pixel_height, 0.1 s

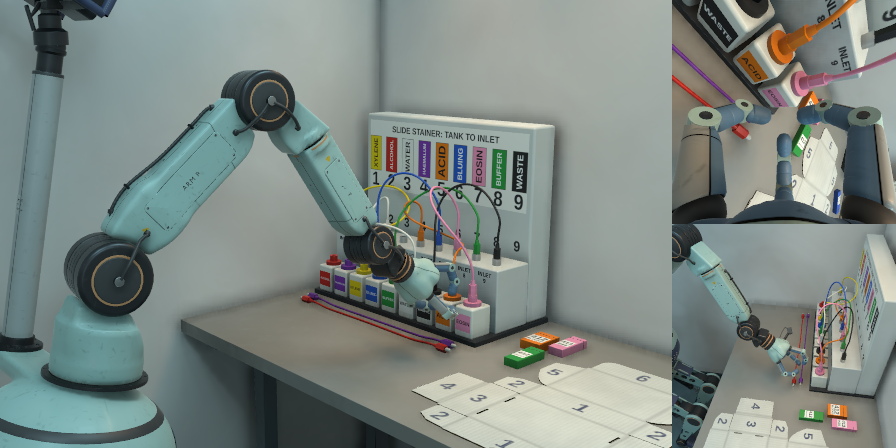R 227 516 1635, 66 60 45, 74 -43 -52, 32, tips 0 -24 132, 21 12 132, -20 12 132. Base. Camera 610, 0 21 98, 100 0 0

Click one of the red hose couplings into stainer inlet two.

R446309081473486503499t500500500i500500500m500500500 B500500500
